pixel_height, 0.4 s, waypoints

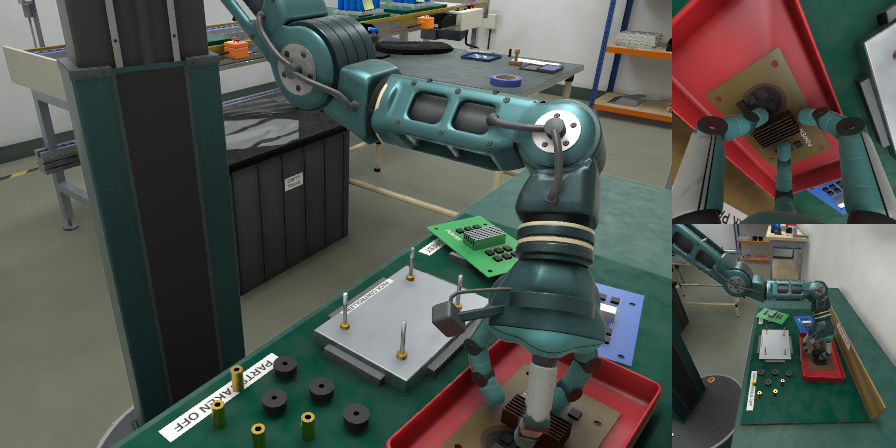R 177 391 387, 0 100 0, 24 0 97, 43, tips 0 -30 152, 25 14 152, -26 15 152. Base. Camera 428, 0 46 89, 100 0 0

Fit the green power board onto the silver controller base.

R526394052500500500503t500499500i502501500m500501500 B500500500
